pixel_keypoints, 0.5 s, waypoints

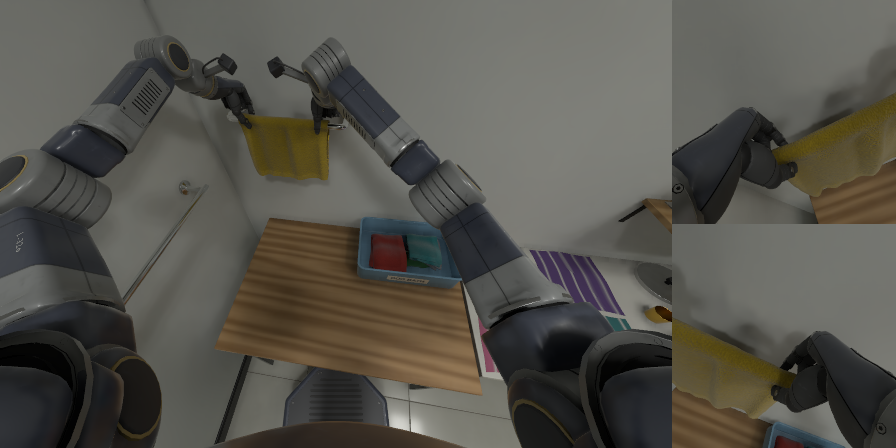R -48 -276 627, -18 46 87, 18 -85 49, 8, tips 15 29 125, 16 60 124, 7 45 63, -10 43 56, -22 42 51. L -247 -301 645, 22 51 83, -12 86 -50, 9, tips 15 -28 125, 16 -59 124, 7 -45 63, -10 -43 56, -22 -42 51. Base. Head 0 52. Camera 886, 0 -61 -79

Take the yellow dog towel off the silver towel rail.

R488280484481350490483343484t501512497i502495498m500500501r500500500l500500500 L385270485412342491414335484t501489496i501507498m500501501r500500500l500500500 B500500500
